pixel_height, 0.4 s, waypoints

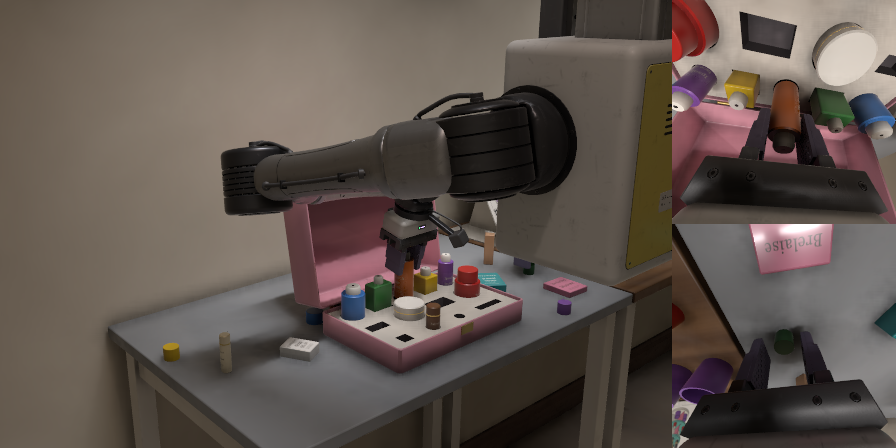R 409 547 1508, 0 100 0, -77 0 -63, 40. L 118 471 1286, -14 98 17, -77 0 -64, 34. Base. Camera 580, 0 29 96, 100 1 0

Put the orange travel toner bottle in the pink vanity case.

R528265016 L402274085500500500494 B500500500
